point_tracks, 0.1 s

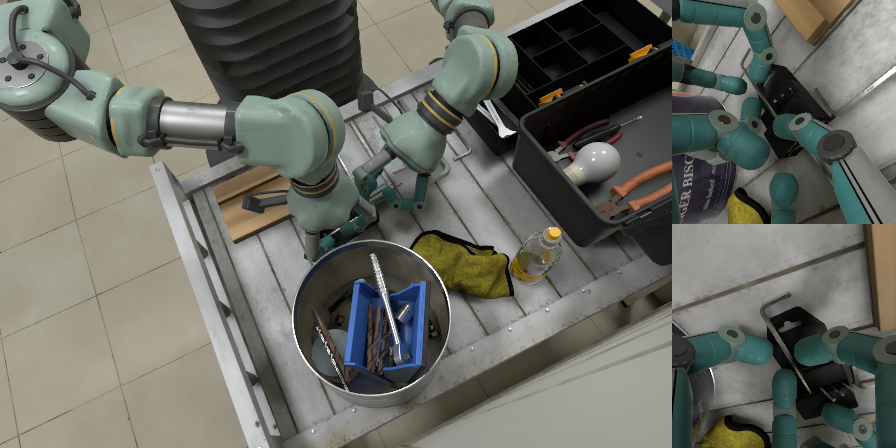R -2 15 689, 15 46 87, 41 -83 37, 18, tips 0 -17 133, 15 8 132, -15 9 133. L 43 -36 689, -58 68 44, -22 -65 73, 10, tips 0 0 146, 16 -10 109, -16 -9 108. Base. Camera 643, -12 -43 -90
0: (319.0, 190.7, 0.584)
1: (328.2, 243.7, 0.682)
2: (338.8, 222.1, 0.696)
3: (0.000, -0.017, 0.133)
4: (0.015, 0.008, 0.132)
5: (-0.015, 0.009, 0.133)
10: (416.9, 137.5, 0.636)
11: (361.3, 192.9, 0.699)
12: (366.5, 205.1, 0.678)
13: (0.000, 0.000, 0.146)
14: (0.016, -0.010, 0.109)
15: (-0.016, -0.009, 0.108)
base: (0.000, 0.000, 0.000)

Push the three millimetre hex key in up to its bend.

0: (306.1, 189.4, 0.569)
1: (320.6, 243.0, 0.667)
2: (331.8, 220.8, 0.680)
4: (0.015, 0.009, 0.132)
5: (-0.015, 0.008, 0.133)
10: (415.5, 141.9, 0.646)
11: (360.1, 193.1, 0.716)
12: (367.6, 210.9, 0.685)
13: (0.000, 0.021, 0.155)
14: (0.016, -0.010, 0.108)
15: (-0.016, -0.010, 0.108)
